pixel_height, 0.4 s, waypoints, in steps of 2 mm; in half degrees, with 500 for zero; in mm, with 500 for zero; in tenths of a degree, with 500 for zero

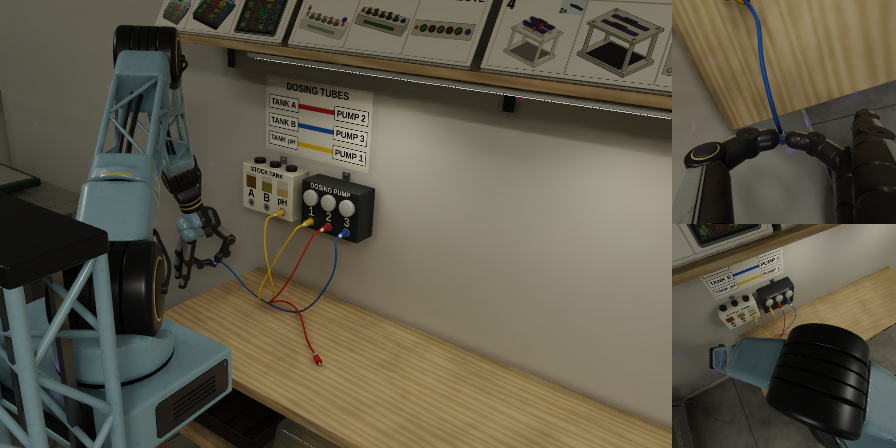R -307 740 1532, 26 95 14, -85 30 -44, 6, tips 0 -18 159, 30 101 174, 0 12 160, -30 97 176. Base. Camera 1632, 2 37 93, 100 -5 0

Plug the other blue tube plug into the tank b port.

R218248476535534490494t500517489i500506495m500475483r500500500 B500500500
